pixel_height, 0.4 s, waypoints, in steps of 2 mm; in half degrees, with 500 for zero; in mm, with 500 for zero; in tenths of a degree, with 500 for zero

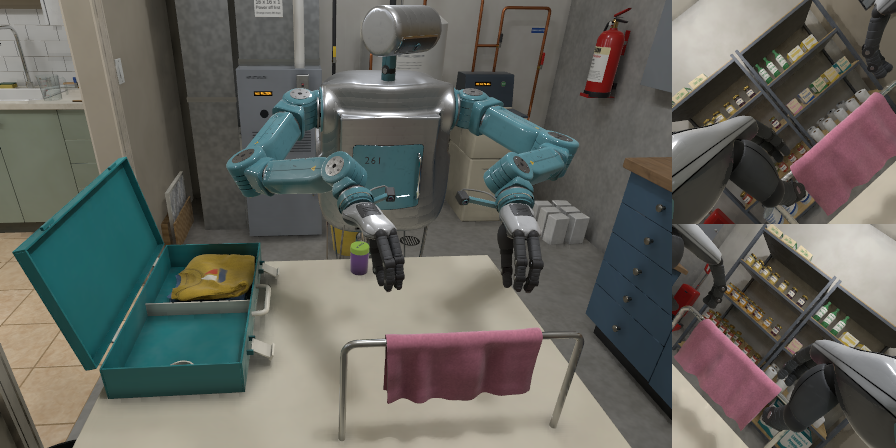R 91 414 625, 18 88 -43, 22 -47 -86, 44, tips 15 17 124, 21 76 125, 4 76 125. L 303 415 625, -8 88 -48, 0 48 88, 43, tips 15 -18 124, 21 -76 125, 4 -76 126. Base. Camera 1477, 1 45 89, 100 -1 0

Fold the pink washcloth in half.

R398307528490518496499t500500500i500499500m500500500 L524302528491491501499t500500500i500500500
